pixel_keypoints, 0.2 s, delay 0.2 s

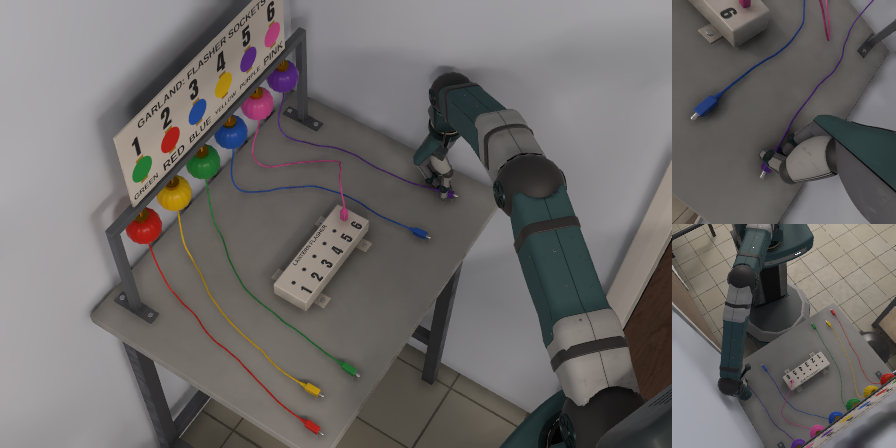R 219 -72 1865, 50 71 50, -69 -2 73, 0, tips 43 47 118, 22 46 119, 6 34 76. Camera 1501, 1 -57 -82

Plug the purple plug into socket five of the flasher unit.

R583368492616438493607438493t483516494i499494496m500500500
